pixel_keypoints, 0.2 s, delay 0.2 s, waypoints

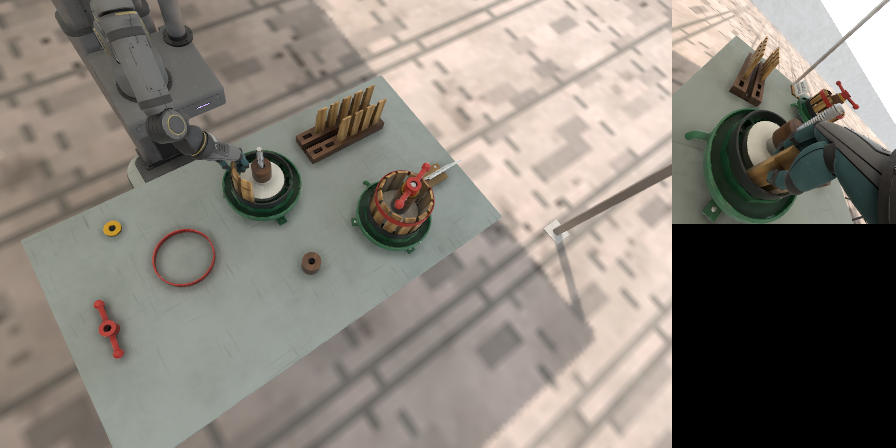R -265 -144 971, -10 39 91, 99 -5 13, 12, tips 13 28 105, 20 53 105, 5 53 105. Base. Camera 1775, 13 -38 -92

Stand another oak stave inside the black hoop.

R386352446386397452403397453t500494500i500504500m500505500 B500500500
